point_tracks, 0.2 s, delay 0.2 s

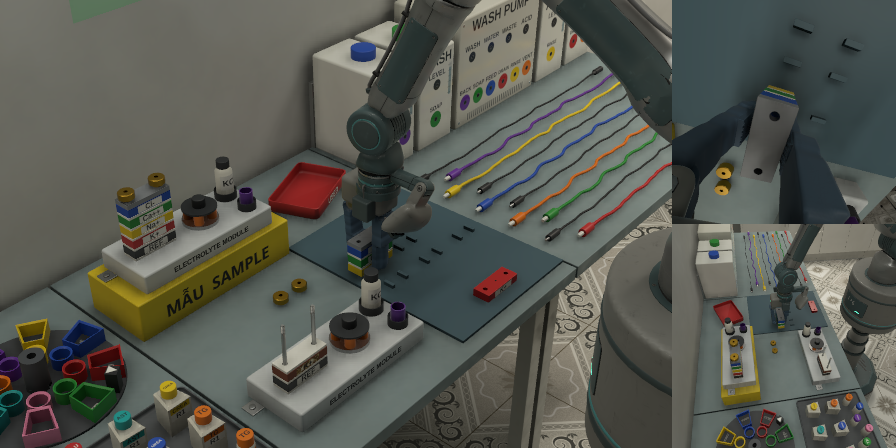R 68 58 1576, 1 83 55, 74 36 -57, 32. Base. Camera 943, -2 -83 -55
0: (377.2, 196.4, 1.510)
1: (364.5, 252.8, 1.591)
2: (388.7, 264.9, 1.561)
base: (0.000, 0.000, 0.000)

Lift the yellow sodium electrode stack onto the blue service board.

0: (378.1, 193.7, 1.505)
1: (363.5, 249.4, 1.588)
2: (391.6, 263.5, 1.554)
